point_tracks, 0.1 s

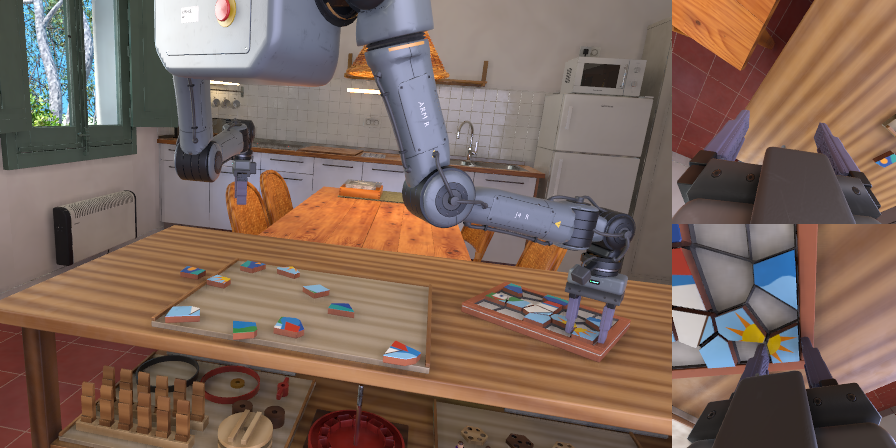R 494 210 936, -7 97 23, 78 20 -59, 48. L -304 -84 1505, -7 97 23, 26 24 -93, 94. Base. Camera 423, 7 -97 -23
0: (597.4, 271.9, 0.908)
1: (566.7, 323.7, 0.956)
2: (604.4, 335.1, 0.916)
10: (240.3, 158.7, 1.478)
11: (240.7, 200.0, 1.452)
12: (238.1, 193.3, 1.559)
base: (0.000, 0.000, 0.000)

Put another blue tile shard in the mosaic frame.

0: (597.5, 271.7, 0.908)
1: (564.6, 322.9, 0.958)
2: (606.9, 335.7, 0.914)
10: (240.2, 158.7, 1.478)
11: (240.6, 200.1, 1.452)
12: (238.0, 193.3, 1.559)
